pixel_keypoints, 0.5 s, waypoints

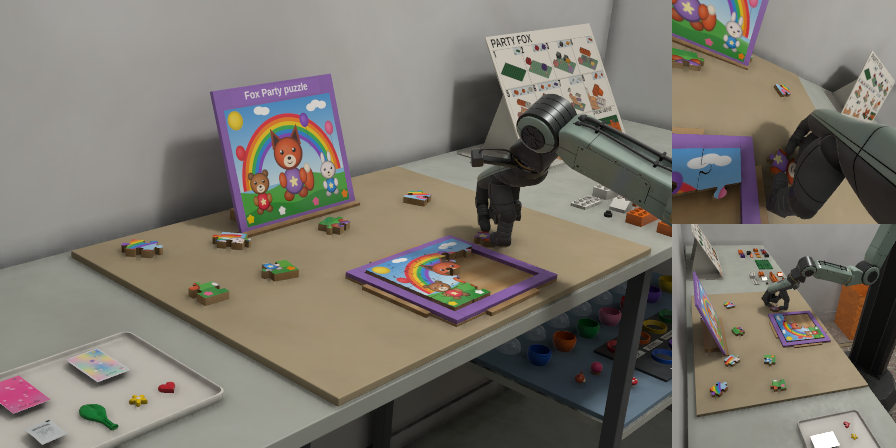R 258 24 1609, -6 93 35, -15 -36 92, 20, tips 22 28 129, 23 82 130, 8 53 89, -13 48 79. Base. Camera 585, 6 -94 -35

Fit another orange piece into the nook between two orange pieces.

R663401492657508496651500488t501510497i502489497m500500492r500501493 B500500500
